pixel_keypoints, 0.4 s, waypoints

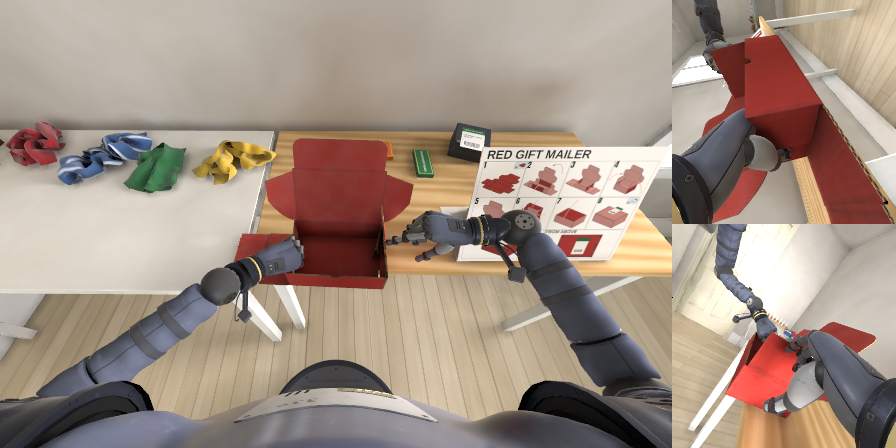R 160 59 578, -62 43 66, -78 -43 -45, 58, tips 15 -2 124, 15 97 125, 6 44 74, -10 40 66, -21 39 59. L -111 57 677, 6 -40 91, -100 2 7, 0, tips 12 -41 124, 17 -51 125, 6 -45 63, -10 -43 56, -22 -42 51. Base. Head 0 55. Camera 1431, 0 -58 -82

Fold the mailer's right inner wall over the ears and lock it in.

R600510537565549528546534540t500513500i501489500m500500500r500500500l500500500 L446570512454533510461533510t513461477i509539475m500500500r500501500l501501500 B500500500 E500500
